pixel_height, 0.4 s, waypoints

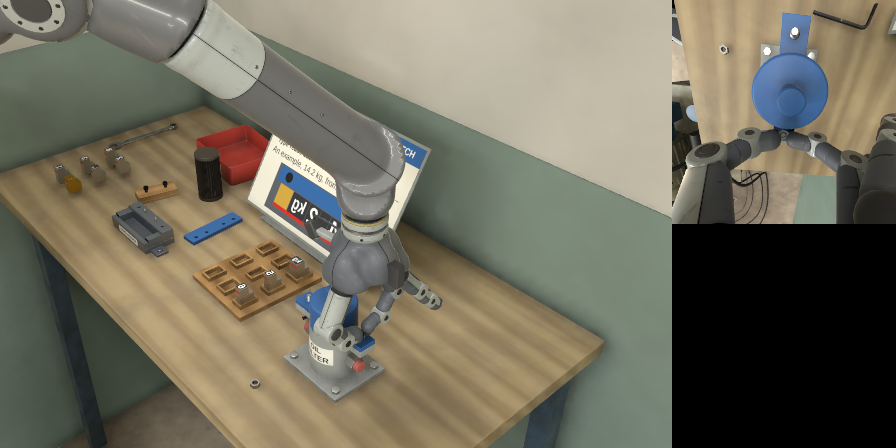R 37 716 791, 0 100 0, 72 0 69, 6, tips 0 -16 158, 30 123 159, 0 13 160, -30 120 161. Base. Camera 818, 0 56 83, 100 0 0

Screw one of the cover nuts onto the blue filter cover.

R360334102500575500495t500502499i500497503m500497499r500498502 B500500500
